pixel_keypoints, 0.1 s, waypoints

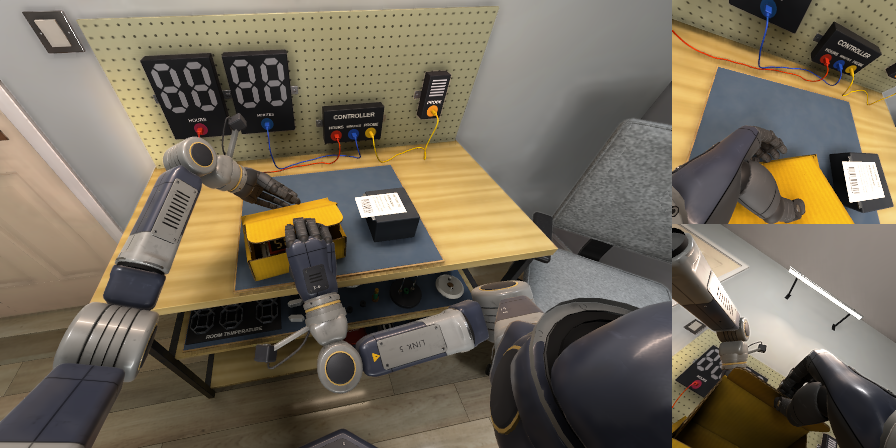R -82 14 516, -31 -53 79, -7 -82 -57, 0, tips 15 40 124, 18 52 125, 3 53 125, -13 53 121, -28 52 109. L -103 -62 664, 85 42 31, 24 20 -95, 66, tips 15 -6 124, 21 -87 125, 4 -87 125, -12 -88 121, -27 -90 109. Base. Head -20 46. Camera 554, 0 -70 -72

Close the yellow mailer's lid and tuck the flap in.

R471587553457522532456507522t505529485i502483492m501492496r501497499l501499500 L409424501458463495455457505t499501500i500500500m500501500r500501501l500501501 B500500500 E503501
